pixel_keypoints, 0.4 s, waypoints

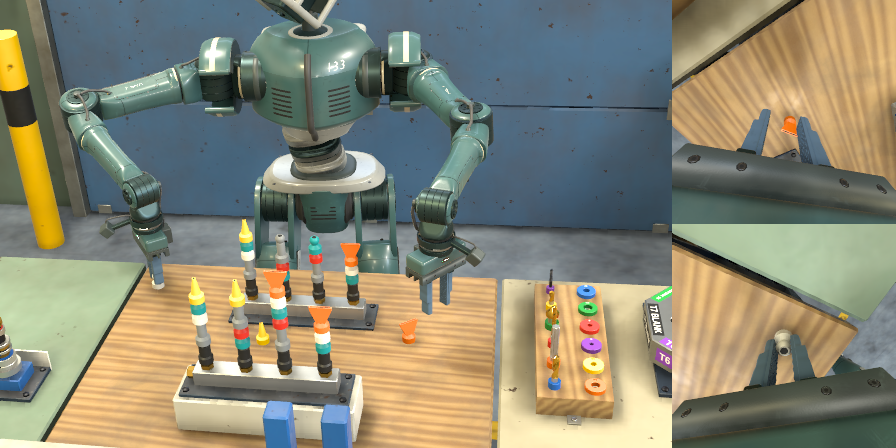R -389 111 2111, 5 85 52, -46 -44 77, 18. L 189 148 1839, 5 86 51, -78 35 -52, 36. Base. Camera 1179, -6 -86 -51

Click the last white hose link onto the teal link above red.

R327456477337535479332524477 L598535500588624500609607500 B500500500
